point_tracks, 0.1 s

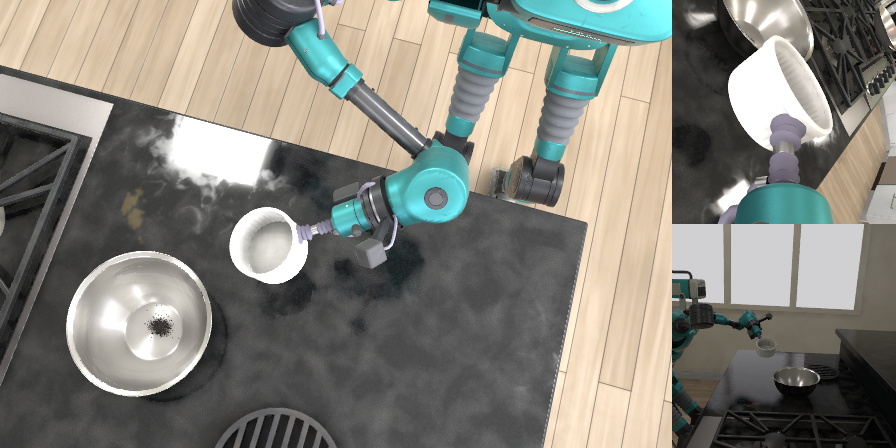R -45 15 926, -88 32 35, -47 -61 -64, 0. Camera 1060, 0 -28 -96
0: (387.2, 203.3, 0.884)
1: (302.9, 239.7, 0.932)
2: (294.9, 230.0, 0.919)

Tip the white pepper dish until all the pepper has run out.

0: (430.9, 196.3, 0.902)
1: (341.6, 226.4, 0.944)
2: (335.5, 216.6, 0.930)
